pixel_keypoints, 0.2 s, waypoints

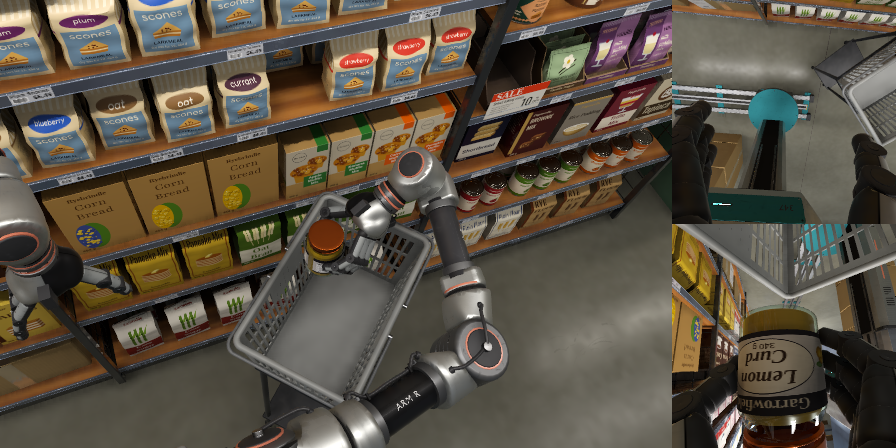R -20 53 1096, -73 63 26, 52 76 -39, 65, tips 0 -45 145, 23 38 147, 0 38 146, -23 34 146. L -393 117 851, -7 51 86, 93 -28 25, 126, tips 0 76 145, 23 -74 147, 0 -74 147, -23 -74 147. Camera 2050, 7 -51 -86

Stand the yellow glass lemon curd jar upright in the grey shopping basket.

R530485506478534498500572506t500529494i500482497m500482497r500484497 L207564499287594499185640499
